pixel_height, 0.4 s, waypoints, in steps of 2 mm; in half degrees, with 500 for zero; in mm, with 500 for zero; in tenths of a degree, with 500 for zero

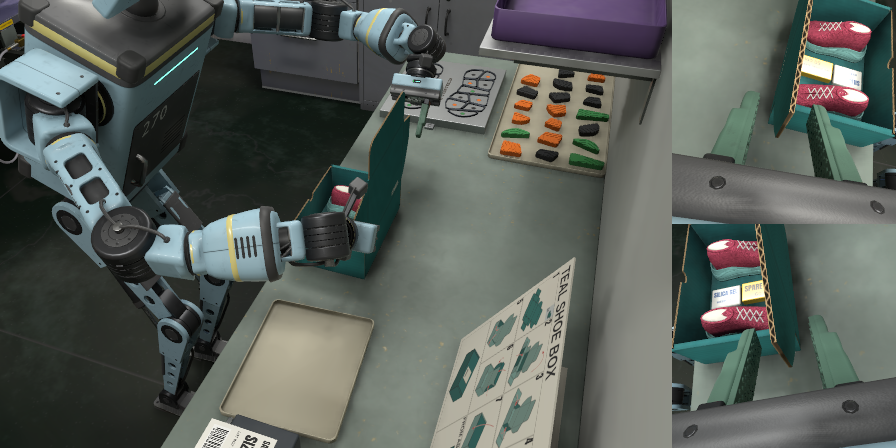R 15 775 882, 24 61 75, 95 1 -31, 40. L 138 768 1212, -25 62 -75, -95 -1 31, 40. Base. Camera 1751, -2 65 76, 100 3 0

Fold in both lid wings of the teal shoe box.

R356230488500500500460 L407129491500501500460 B500500500
